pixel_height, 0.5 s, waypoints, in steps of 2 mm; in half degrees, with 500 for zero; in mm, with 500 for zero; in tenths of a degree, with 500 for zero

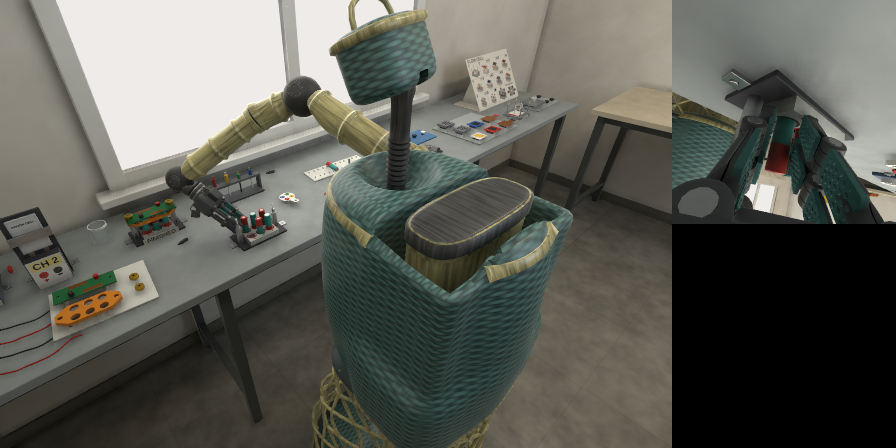R -354 734 1062, 74 65 -19, 26 -1 97, 25. Base. Camera 1637, -2 58 82, 100 3 0

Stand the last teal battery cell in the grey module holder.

R237199486503505511500 B500500500
